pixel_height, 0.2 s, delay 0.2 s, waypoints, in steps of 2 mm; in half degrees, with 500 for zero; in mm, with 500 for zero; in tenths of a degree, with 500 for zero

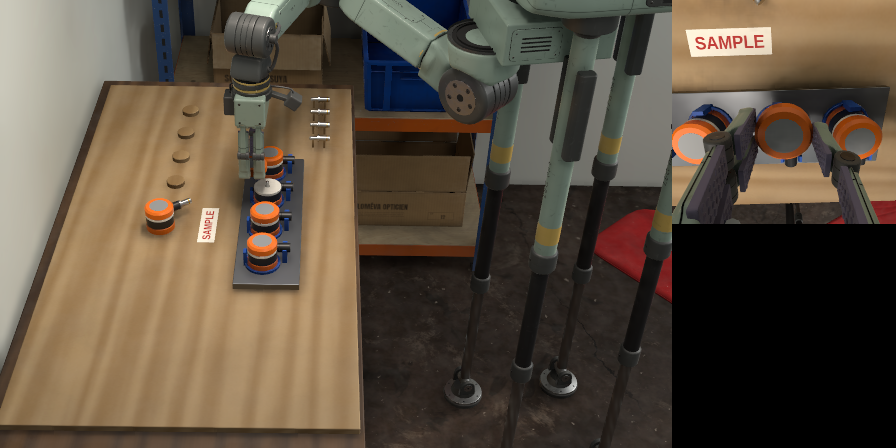R -125 1020 1506, -1 100 0, 3 0 100, 48. Base. Camera 1932, 1 61 79, 100 -2 0

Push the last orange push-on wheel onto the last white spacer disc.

R266162455500498499491 B500499500
